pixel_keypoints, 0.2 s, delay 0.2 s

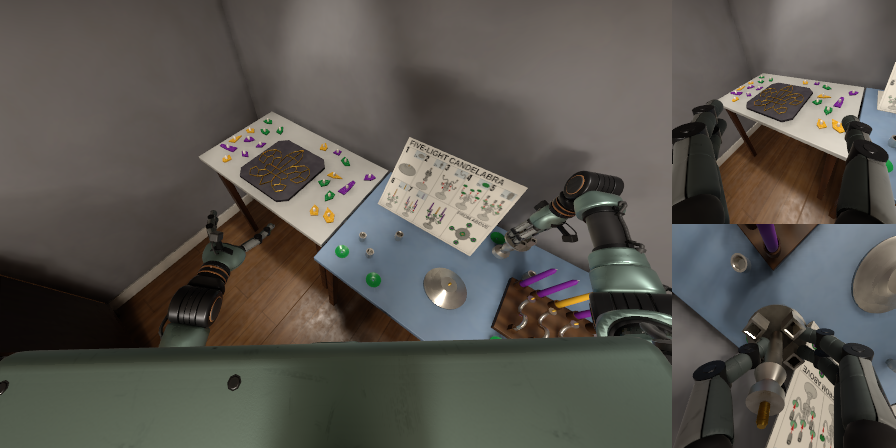R 598 42 720, 1 54 84, -97 21 -13, 29, tips 0 -23 144, 12 23 146, -12 22 146. L -252 -2 600, 6 -68 73, 98 18 9, 126, tips 0 75 145, 12 -74 147, -12 -74 147. Base. Camera 1567, 0 -54 -84

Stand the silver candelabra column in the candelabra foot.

R702494417673521434670532422t500523491i500482494m500482494 L387550500t500500500 B500500500
